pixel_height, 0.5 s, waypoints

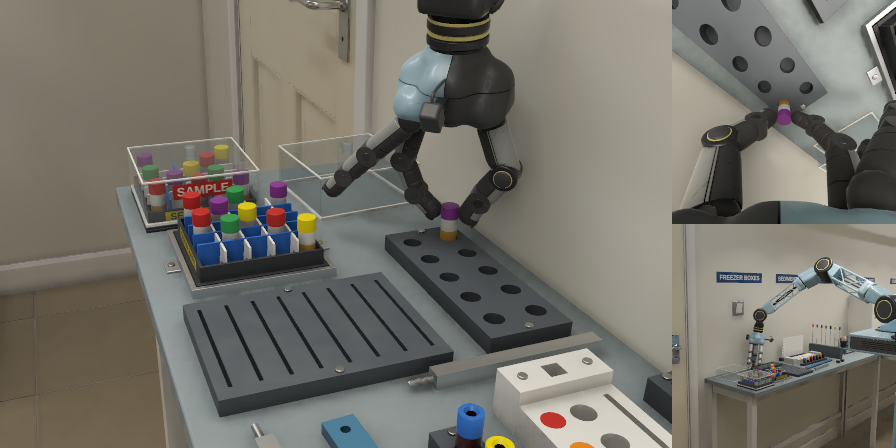R 128 311 761, 5 99 13, -91 0 41, 19, tips 0 -22 176, 30 125 156, 0 20 178, -30 122 159. Camera 370, 1 41 91, 100 -1 0

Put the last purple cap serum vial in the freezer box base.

R450202059500500500482t500505498i500490509m500492497r500492506
